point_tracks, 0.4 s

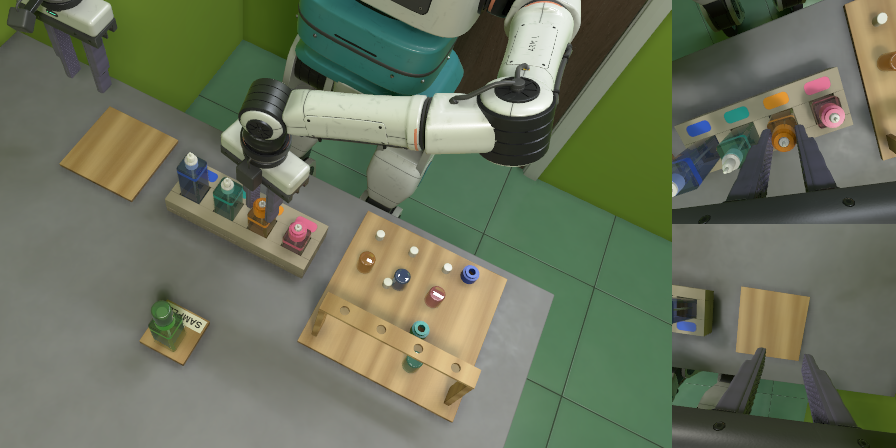R -393 -236 995, -13 45 88, -89 -44 10, 47. L -120 -29 1022, -13 45 88, 78 59 -19, 29. Base. Camera 1008, 13 -46 -88
0: (68.0, 18.1, 0.889)
1: (104.8, 83.1, 0.991)
2: (68.9, 65.5, 0.998)
10: (263.5, 166.3, 0.916)
11: (273.0, 214.3, 1.018)
12: (250.0, 196.6, 1.027)
base: (0.000, 0.000, 0.000)

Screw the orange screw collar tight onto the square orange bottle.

0: (68.1, 18.2, 0.889)
1: (104.8, 83.2, 0.991)
2: (68.9, 65.5, 0.998)
10: (263.9, 166.6, 0.917)
11: (261.1, 216.6, 1.014)
12: (261.9, 195.5, 1.032)
